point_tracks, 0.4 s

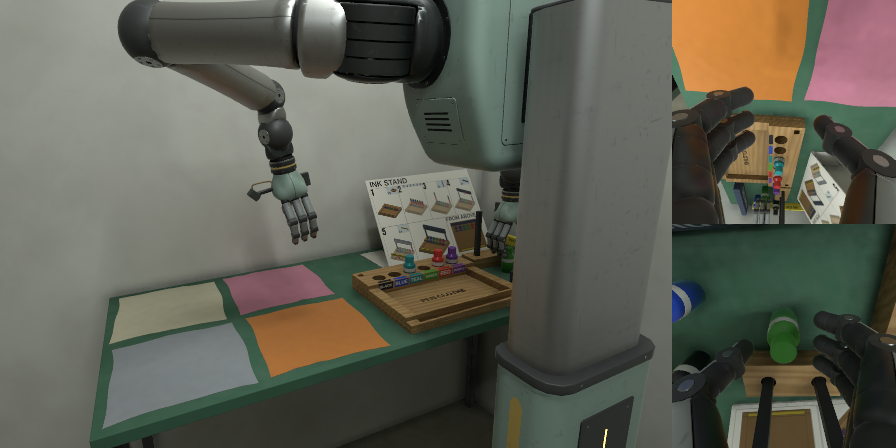R 513 72 1261, 4 97 26, -90 14 -40, 54, tips 0 -37 145, 23 35 146, 0 35 146, -23 35 146. L -89 16 1014, 19 93 33, -41 -23 88, 54, tips 0 37 145, 23 -35 147, 0 -35 146, -23 -35 146. Base. Camera 490, -3 -96 -26
0: (510.5, 207.9, 1.230)
1: (516.9, 245.3, 1.276)
2: (498.3, 249.4, 1.246)
3: (0.000, -0.037, 0.145)
4: (0.023, 0.035, 0.146)
5: (0.000, 0.035, 0.146)
6: (-0.023, 0.035, 0.146)
10: (286.1, 181.5, 0.975)
11: (292.6, 226.0, 1.047)
12: (303.0, 233.4, 0.981)
13: (0.000, 0.037, 0.145)
14: (0.023, -0.035, 0.147)
15: (0.000, -0.035, 0.146)
16: (-0.023, -0.035, 0.146)
base: (0.000, 0.000, 0.000)

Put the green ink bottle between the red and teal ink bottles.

0: (510.1, 214.3, 1.235)
1: (516.4, 251.3, 1.281)
2: (497.9, 255.5, 1.251)
10: (286.1, 181.5, 0.975)
11: (292.6, 226.0, 1.047)
12: (302.9, 233.4, 0.982)
14: (0.023, -0.035, 0.146)
